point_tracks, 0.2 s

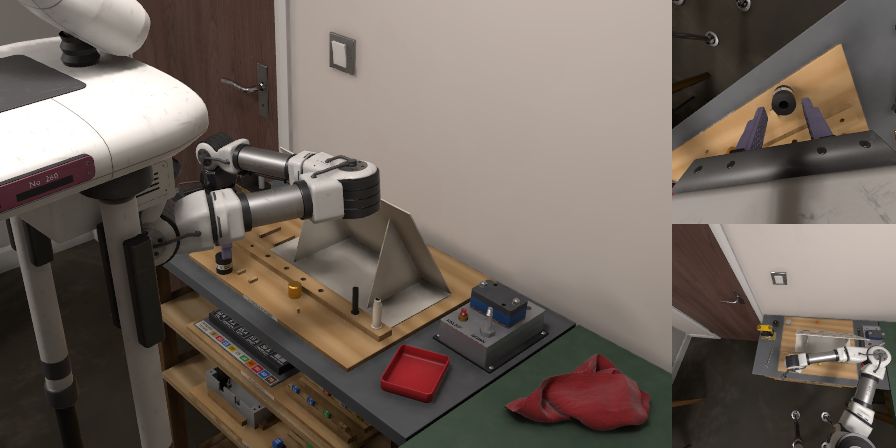R -242 48 1817, -1 87 50, -38 -46 80, 49. Base. Camera 1018, 0 -87 -50
0: (218.5, 196.0, 1.757)
1: (226.4, 253.5, 1.789)
2: (217.6, 238.0, 1.845)
base: (0.000, 0.000, 0.000)

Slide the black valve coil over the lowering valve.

0: (219.1, 205.0, 1.768)
1: (227.0, 261.9, 1.800)
2: (218.2, 246.2, 1.855)
base: (0.000, 0.000, 0.001)
